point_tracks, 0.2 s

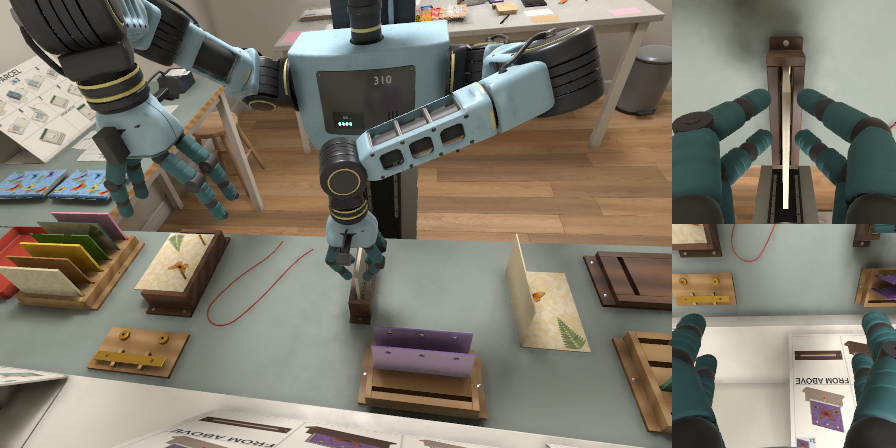R -203 -31 477, 13 72 68, 98 3 -21, 112, tips 19 -66 131, 19 66 131, -19 66 131, -19 -66 131. L 41 77 684, 15 71 69, -97 -2 22, 18, tips 19 17 131, 19 -17 131, -19 -17 131, -19 17 131. Base. Camera 643, -13 -72 -68
0: (128.3, 112.0, 0.395)
1: (131.5, 198.1, 0.491)
2: (223.1, 199.6, 0.463)
3: (0.019, -0.066, 0.131)
4: (0.019, 0.066, 0.131)
5: (-0.019, 0.066, 0.131)
6: (-0.019, -0.066, 0.131)
10: (349.5, 217.8, 0.601)
11: (347.1, 264.5, 0.688)
12: (367.7, 265.4, 0.680)
13: (0.019, 0.017, 0.131)
14: (0.019, -0.017, 0.131)
15: (-0.019, -0.017, 0.131)
16: (-0.019, 0.017, 0.131)
base: (0.000, 0.000, 0.000)

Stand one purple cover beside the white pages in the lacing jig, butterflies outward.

0: (128.4, 112.1, 0.395)
1: (131.4, 198.2, 0.491)
2: (223.1, 199.7, 0.463)
10: (350.0, 211.9, 0.587)
11: (347.6, 260.5, 0.674)
12: (368.4, 260.8, 0.667)
